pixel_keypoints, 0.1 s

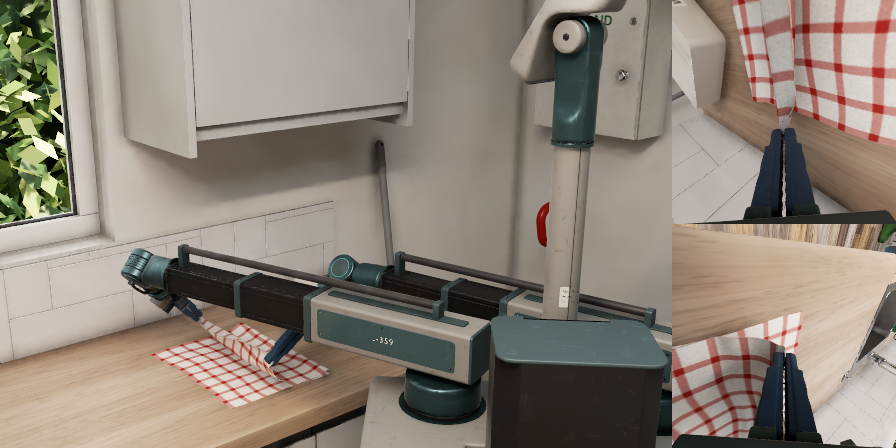R -133 281 1732, -66 75 2, -59 -51 -62, 2. L -332 214 1959, 36 51 78, -58 78 -24, 2. Camera 1742, 0 -96 -28

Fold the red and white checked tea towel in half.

R473650503438716502433712504 L334614503358650504362643503
